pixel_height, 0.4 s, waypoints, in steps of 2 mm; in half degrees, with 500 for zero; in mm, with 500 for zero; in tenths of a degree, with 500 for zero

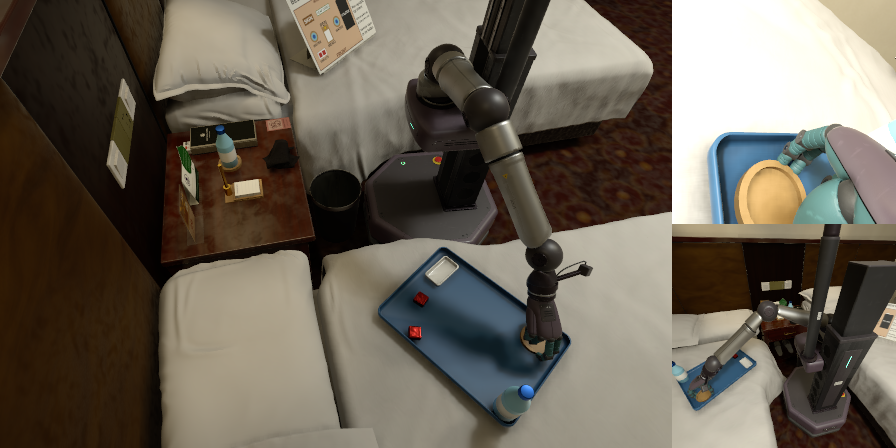R 488 999 383, 1 100 -2, 10 -2 -100, 69, tips 15 3 124, 24 87 125, 6 87 125, -10 40 59, -21 40 53. Base. Camera 1546, -1 80 59, 100 1 0

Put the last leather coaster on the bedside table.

R531325299500505500485t500513500i499493500m500496499r499502497l500501497
